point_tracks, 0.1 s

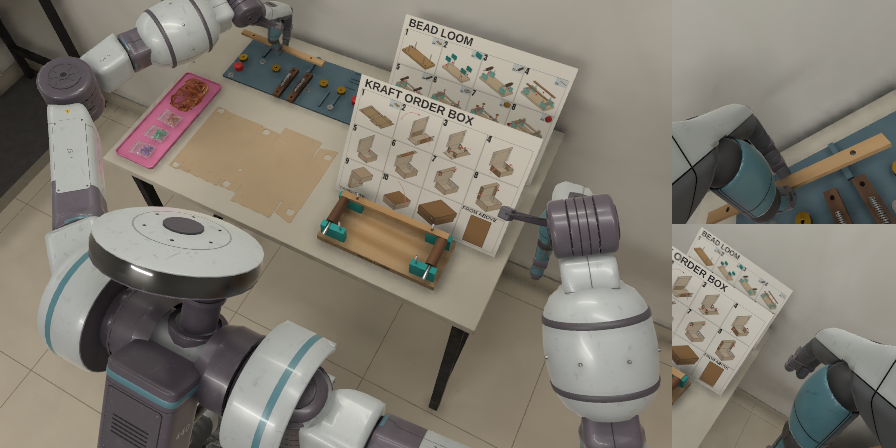R 374 24 1075, 4 53 85, 47 -76 45, 119, tips 21 -14 152, 30 130 154, 6 130 155. L -150 -497 1712, 5 51 86, -41 79 -45, 1, tips 21 -42 153, 24 -72 155, 9 -54 81. Base. Camera 2068, -5 -53 -85
0: (569.5, 197.9, 0.973)
1: (537.1, 268.2, 1.043)
2: (562.0, 206.6, 1.106)
3: (0.021, -0.014, 0.152)
4: (0.030, 0.130, 0.154)
5: (0.006, 0.130, 0.155)
10: (275.3, 8.8, 1.609)
11: (279.3, 46.3, 1.708)
12: (282.7, 41.3, 1.717)
13: (0.021, -0.042, 0.153)
14: (0.024, -0.072, 0.155)
15: (0.009, -0.054, 0.081)
base: (0.000, 0.000, 0.000)

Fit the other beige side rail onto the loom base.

0: (569.5, 198.1, 0.972)
1: (537.1, 268.4, 1.043)
2: (562.0, 206.8, 1.105)
10: (268.3, 7.6, 1.558)
11: (272.8, 46.3, 1.657)
12: (276.2, 41.4, 1.666)
13: (0.023, -0.060, 0.147)
14: (0.027, -0.055, 0.148)
15: (0.009, -0.054, 0.080)
